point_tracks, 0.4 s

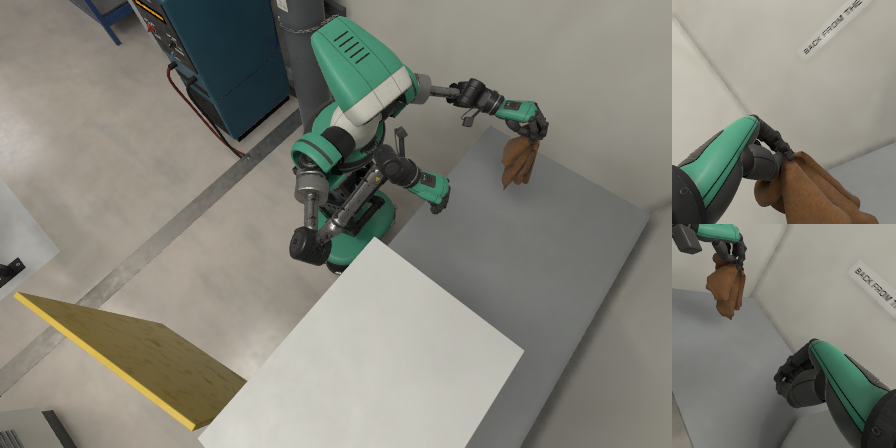R 261 -67 878, 22 42 88, 96 8 -27, 0, tips 14 43 123, 22 52 126, 3 49 125, -13 50 122, -28 53 109. L 571 -249 946, 64 61 47, -57 -4 82, 0, tips 8 -55 118, 21 -47 122, 3 -64 129, -13 -54 123, -27 -52 109. Base. Camera 1993, -5 -40 -91
0: (433.5, 174.0, 0.772)
1: (427.5, 198.1, 0.880)
2: (435.2, 198.5, 0.875)
3: (0.014, 0.043, 0.123)
4: (0.022, 0.052, 0.126)
5: (0.003, 0.049, 0.125)
6: (-0.013, 0.050, 0.122)
7: (-0.028, 0.053, 0.109)
10: (515.0, 106.0, 0.889)
11: (526.8, 138.5, 0.954)
12: (534.1, 137.3, 0.938)
13: (0.008, -0.055, 0.118)
14: (0.021, -0.047, 0.122)
15: (0.003, -0.064, 0.129)
16: (-0.013, -0.054, 0.123)
17: (-0.027, -0.052, 0.109)
base: (0.000, 0.000, 0.000)

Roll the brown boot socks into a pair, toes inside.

0: (433.7, 173.8, 0.772)
1: (427.6, 197.9, 0.880)
2: (435.4, 198.3, 0.875)
3: (0.015, 0.044, 0.122)
4: (0.021, 0.050, 0.125)
5: (0.003, 0.049, 0.124)
6: (-0.013, 0.051, 0.122)
10: (515.4, 105.7, 0.888)
11: (527.4, 138.1, 0.953)
12: (534.7, 136.9, 0.937)
13: (0.020, -0.080, 0.100)
14: (0.019, -0.032, 0.114)
15: (0.005, -0.043, 0.118)
16: (-0.013, -0.051, 0.121)
